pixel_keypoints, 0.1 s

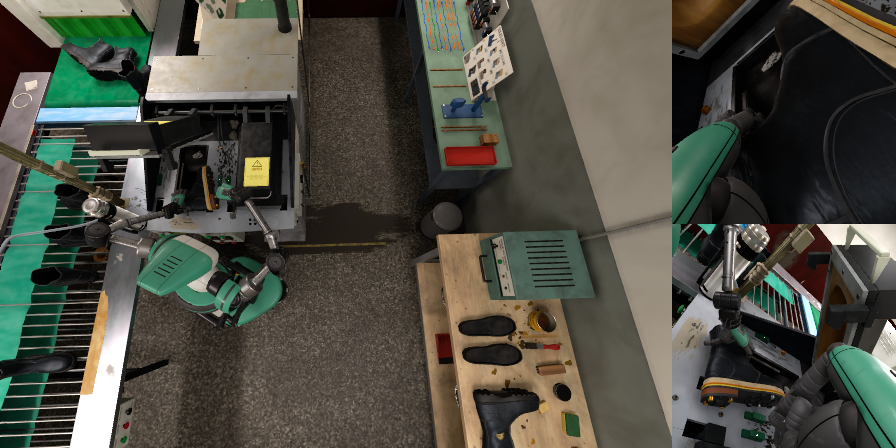R -550 -129 1331, -20 8 98, -94 -29 -17, 0, tips 21 44 80, 17 48 125, 7 44 74, -10 40 66, -22 38 60. L -965 -136 1717, -5 19 98, 12 98 -18, 96, tips 17 34 109, 21 -127 109, 4 -127 112, -12 -126 108, -31 -125 83. Base. Camera 2448, 1 -27 -96

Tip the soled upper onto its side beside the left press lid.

R386454500393461500389460500t501501500i500500500m500500500r500500500l500500500 L339462500348482499350457500t497497502i500503502m499505502r501502501l500501501 B500500500
